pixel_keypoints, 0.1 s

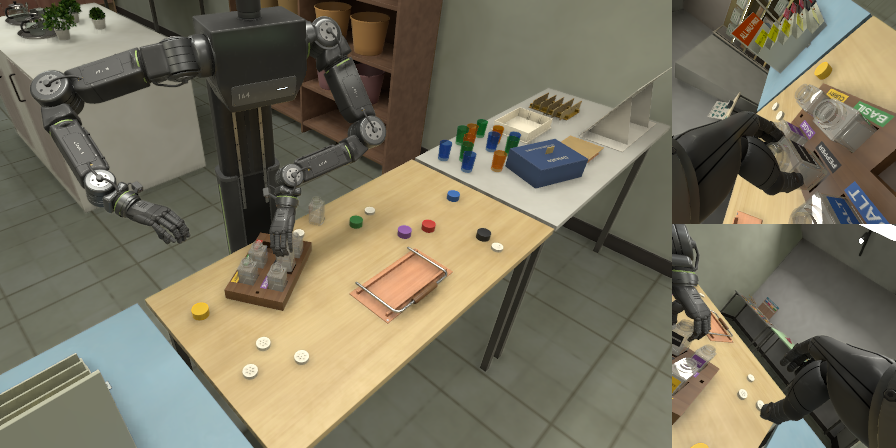R -383 31 1115, 45 80 40, 82 -20 -54, 55, tips 13 6 105, 18 73 106, 3 73 105, -10 73 102, -23 75 92. L -151 69 1322, 12 87 47, 29 -49 82, 38, tips 13 -14 104, 17 -65 105, 3 -64 105, -11 -64 102, -23 -60 92. Base. Camera 970, 2 -79 -61

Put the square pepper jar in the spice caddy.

R309456500329522502351513498t500500500i500500500m500500500r500500500l500500500 L439479502449529498443541507t501474493i500514497m500508498r501503500l500500500 B500500500
